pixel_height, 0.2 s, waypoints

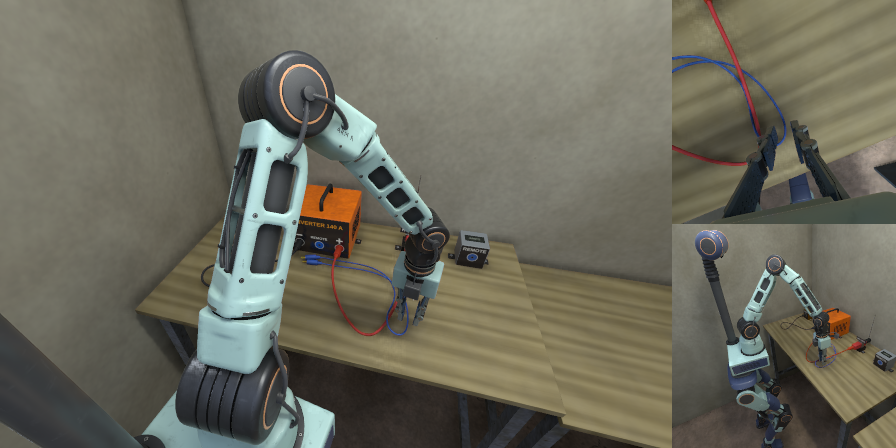R 176 636 473, 3 100 6, 91 0 -42, 26. Base. Camera 700, -1 60 80, 100 1 0

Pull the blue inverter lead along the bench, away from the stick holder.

R408317049 B500500500
